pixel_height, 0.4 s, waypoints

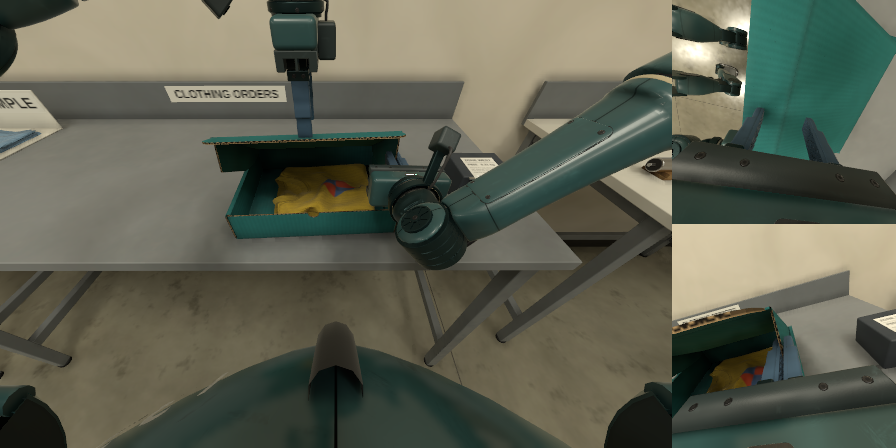R 104 217 385, -2 10 100, 100 3 1, 2. L -46 138 362, 0 100 0, -3 0 100, 55. Base. Head 0 45. Camera 362, 0 71 71, 100 0 0

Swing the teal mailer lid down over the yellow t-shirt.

R392157147498501500498 L306124216501500500500 B500500500
